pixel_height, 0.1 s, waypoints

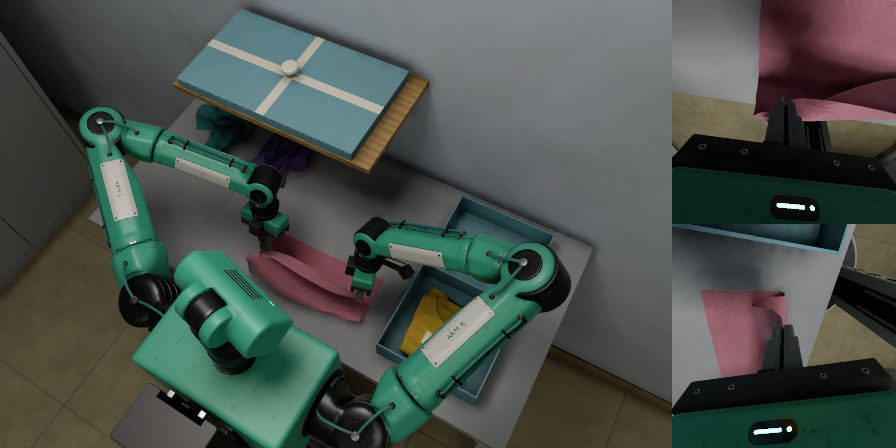R -48 1328 577, -20 96 -20, -20 -24 -95, 2. L -281 1314 710, -14 96 -23, 86 0 -52, 2. Base. Camera 1452, -7 86 50, 100 8 0

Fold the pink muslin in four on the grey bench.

R354298128499500501498 L259251143499500501503 B500500500
